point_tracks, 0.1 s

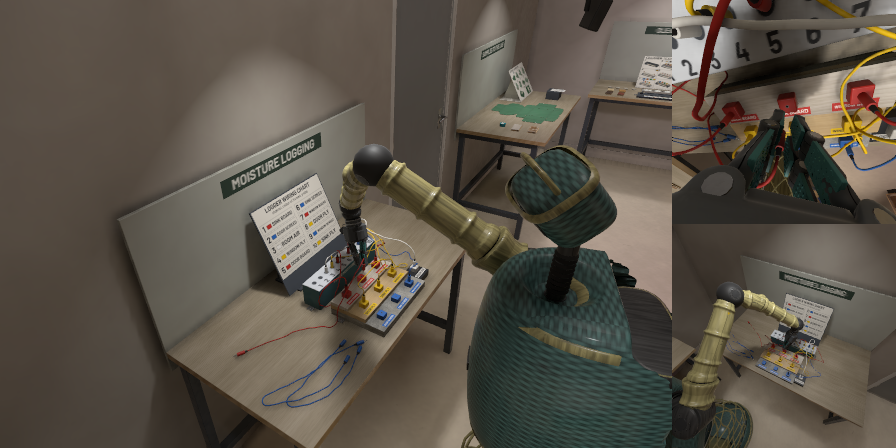R 99 146 1705, 19 97 17, 91 -24 35, 11. Base. Camera 1166, -5 -85 -52
0: (354.4, 230.8, 1.684)
1: (356.5, 261.1, 1.700)
2: (363.5, 259.0, 1.710)
base: (0.000, 0.000, 0.000)

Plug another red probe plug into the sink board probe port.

0: (353.8, 231.1, 1.688)
1: (357.2, 261.0, 1.705)
2: (361.6, 259.6, 1.712)
